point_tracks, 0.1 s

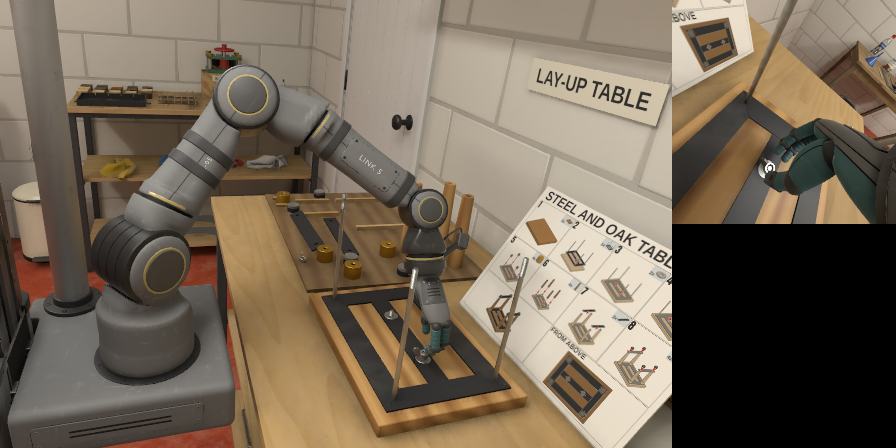R 154 188 843, -5 76 65, 15 65 -75, 23, tips 13 22 105, 20 57 105, 5 57 105. Base. Camera 571, 9 -91 -40
0: (442.0, 287.2, 0.766)
1: (424.8, 326.3, 0.859)
2: (432.2, 347.4, 0.827)
3: (0.013, 0.022, 0.105)
4: (0.020, 0.057, 0.105)
5: (0.005, 0.057, 0.105)
base: (0.000, 0.000, 0.000)

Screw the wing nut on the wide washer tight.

0: (442.6, 286.4, 0.765)
1: (425.4, 325.5, 0.859)
2: (433.0, 346.8, 0.827)
3: (0.013, 0.021, 0.105)
5: (0.005, 0.056, 0.105)
